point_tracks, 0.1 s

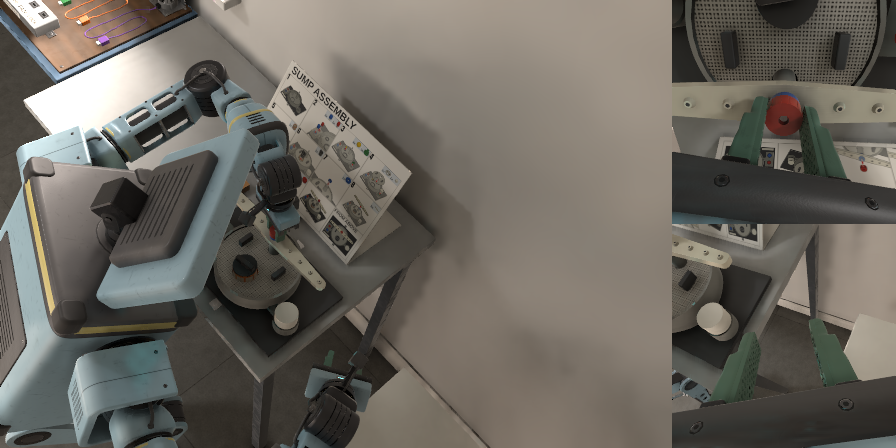R 15 266 1286, 10 -28 95, 97 25 -3, 43. L -134 14 1484, -11 53 84, -51 -76 41, 29. Base. Camera 2271, 12 -52 -84
0: (336.4, 393.2, 1.172)
1: (327.0, 356.2, 1.287)
2: (358.6, 364.7, 1.285)
10: (277.0, 199.4, 1.383)
11: (269.9, 221.1, 1.494)
12: (280.1, 237.7, 1.474)
base: (0.000, 0.000, 0.000)

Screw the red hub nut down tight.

0: (336.4, 392.7, 1.172)
1: (326.9, 355.8, 1.288)
2: (358.6, 364.3, 1.286)
10: (277.4, 199.6, 1.383)
11: (275.4, 221.0, 1.496)
12: (275.6, 237.3, 1.474)
